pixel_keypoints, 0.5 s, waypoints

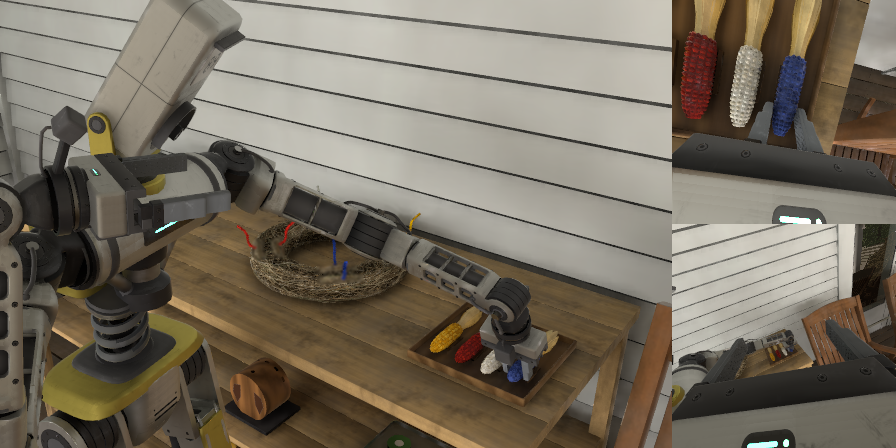R -152 -47 780, 84 -16 51, 53 39 -75, 110. L 348 278 1376, 25 71 66, 78 26 -57, 31. Base. Camera 864, 0 -91 -42

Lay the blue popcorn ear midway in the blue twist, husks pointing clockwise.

R248458500 L662568486683645475670630478 B500500500
